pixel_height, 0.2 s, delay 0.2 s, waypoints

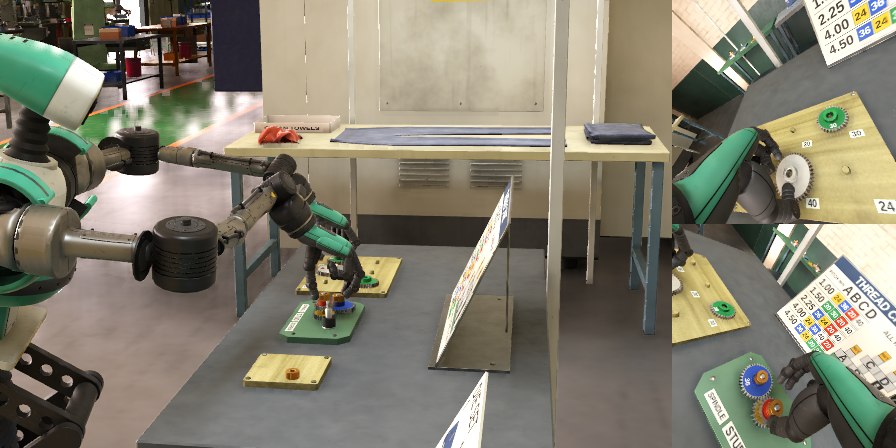R -17 556 1799, 0 100 0, 97 0 24, 43, tips 14 15 125, 24 72 126, 6 72 125, -10 40 66, -21 39 60. L -19 584 2102, 0 100 -1, -97 -1 -23, 21, tips 16 -21 107, 17 -72 108, 6 -43 74, -10 -40 66, -22 -39 60. Camera 619, 0 23 97, 100 2 0

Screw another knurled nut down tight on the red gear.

R332286066501495500493t504508500i500500500m500500500r500501499l500500500 L331260035500501500499t500500500i500500500m500500500r500499499l500500500
